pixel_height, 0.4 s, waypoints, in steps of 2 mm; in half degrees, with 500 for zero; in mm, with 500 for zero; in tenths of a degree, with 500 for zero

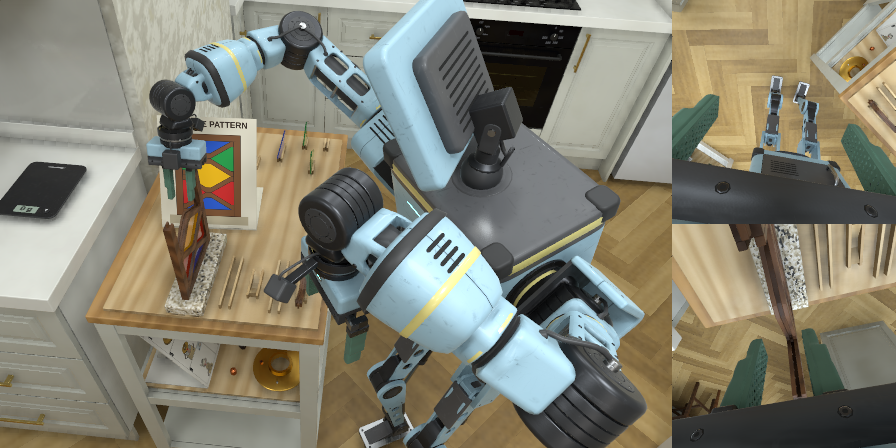R -307 773 847, -3 97 -26, 100 0 -8, 32. L 19 595 408, -1 100 0, -44 -1 90, 110. Base. Camera 1919, 3 71 70, 100 -4 0

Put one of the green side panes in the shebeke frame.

R178181589500500500502 L331318662500500499500 B500500500
